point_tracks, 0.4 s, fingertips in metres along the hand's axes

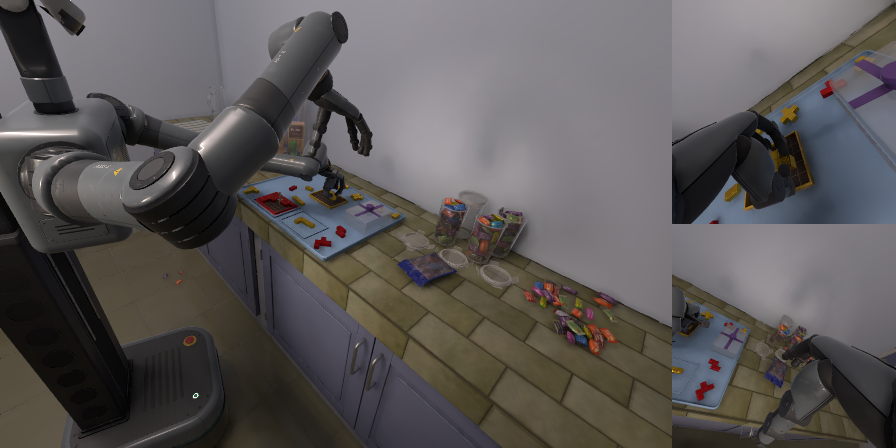R 1 -169 681, -7 84 54, 90 -19 40, 96, tips 17 -11 123, 29 104 124, 6 105 125, -18 105 121. L -11 -107 1171, -9 83 55, -60 40 -70, 4, tips 17 -31 108, 25 -58 109, 6 -45 63, -14 -42 56. Base. Camera 1345, 8 -84 -54
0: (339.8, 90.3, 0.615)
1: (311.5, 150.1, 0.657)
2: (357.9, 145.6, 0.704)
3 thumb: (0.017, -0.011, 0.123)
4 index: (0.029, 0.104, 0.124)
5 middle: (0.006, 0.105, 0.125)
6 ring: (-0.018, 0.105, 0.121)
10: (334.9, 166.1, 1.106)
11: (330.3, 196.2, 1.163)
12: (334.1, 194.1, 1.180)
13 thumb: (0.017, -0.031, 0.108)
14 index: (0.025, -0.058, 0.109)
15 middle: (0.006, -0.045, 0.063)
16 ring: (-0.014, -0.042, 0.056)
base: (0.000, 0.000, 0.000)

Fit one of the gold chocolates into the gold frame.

5 middle: (0.006, 0.104, 0.125)
10: (335.3, 168.5, 1.112)
11: (331.1, 198.2, 1.171)
12: (334.2, 196.4, 1.185)
13 thumb: (0.018, -0.038, 0.105)
14 index: (0.025, -0.050, 0.105)
16 ring: (-0.013, -0.042, 0.056)
